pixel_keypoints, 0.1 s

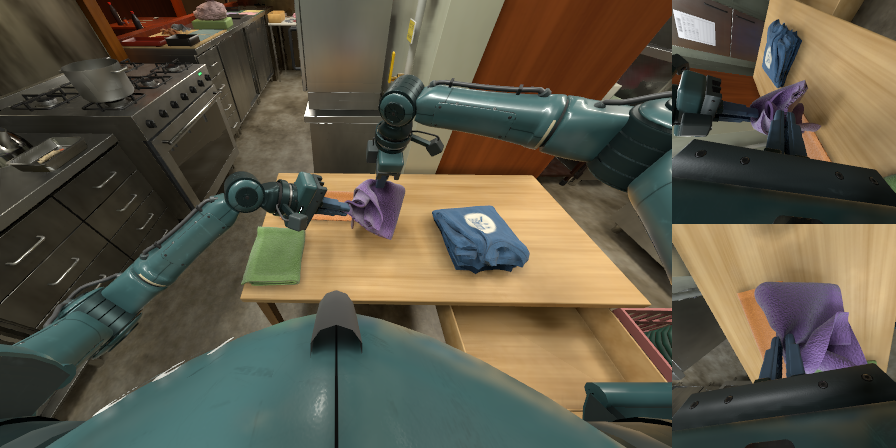R 110 -107 557, 0 46 89, -6 88 -46, 7. L 15 -33 502, 84 11 53, -45 69 57, 3. Base. Head 0 49. Camera 1349, 0 -66 -75

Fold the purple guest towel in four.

R553387493543436493543446499 L454471495503487492507480499 E500500
